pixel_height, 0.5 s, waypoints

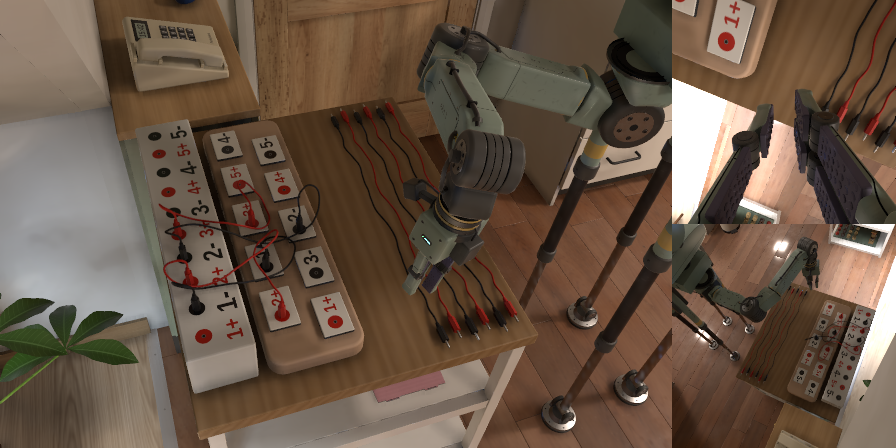R 150 768 578, -19 98 3, 77 13 62, 18. Base. Camera 920, 3 75 66, 100 -4 0

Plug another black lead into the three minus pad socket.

R455299119486538474500
